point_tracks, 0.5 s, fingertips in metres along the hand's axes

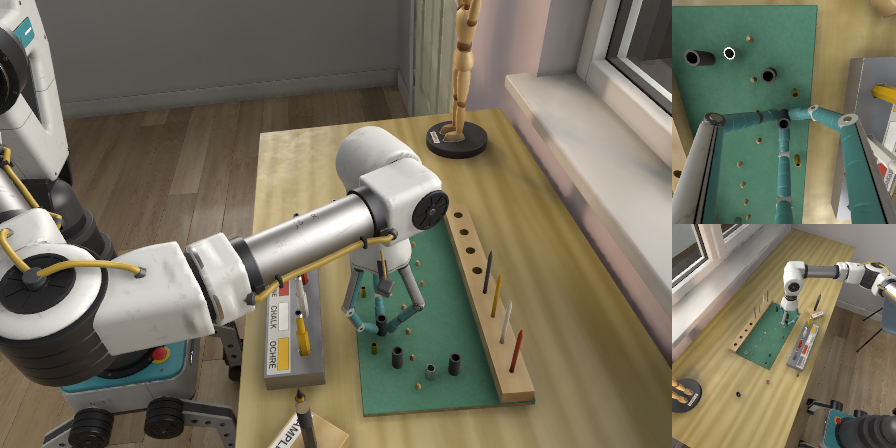R 70 152 795, 8 75 65, -88 -26 40, 11, tips 0 -13 199, 11 6 199, -9 6 199. Base. Camera 1411, -8 -76 -65
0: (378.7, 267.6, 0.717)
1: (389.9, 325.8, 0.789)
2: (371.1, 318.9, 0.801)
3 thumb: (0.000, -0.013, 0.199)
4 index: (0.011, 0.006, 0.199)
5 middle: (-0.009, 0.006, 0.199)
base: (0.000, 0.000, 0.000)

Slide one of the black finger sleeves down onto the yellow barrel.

0: (340.1, 232.3, 0.656)
1: (352.7, 296.9, 0.731)
2: (339.7, 293.4, 0.738)
3 thumb: (0.000, -0.005, 0.197)
4 index: (0.002, 0.000, 0.195)
5 middle: (-0.001, 0.001, 0.195)
